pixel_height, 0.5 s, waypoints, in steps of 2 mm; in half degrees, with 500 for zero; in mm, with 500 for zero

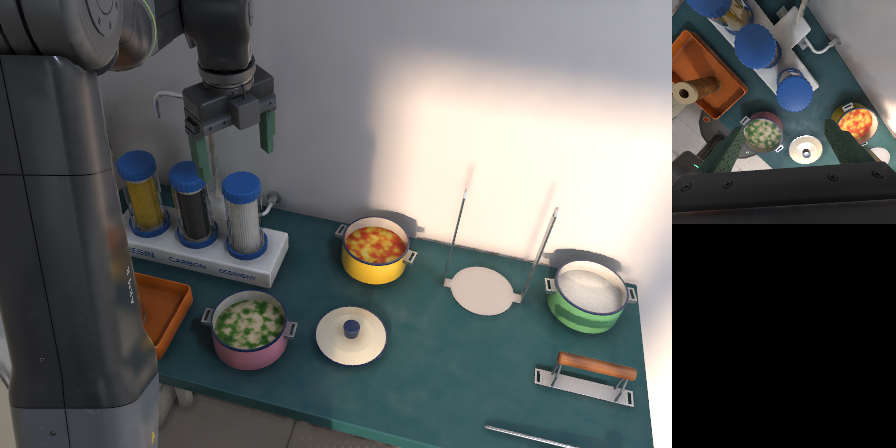R -120 548 679, 0 100 0, 77 0 64, 93. Camera 1602, 3 70 71, 100 -4 0

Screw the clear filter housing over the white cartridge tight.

R231170540499500500517
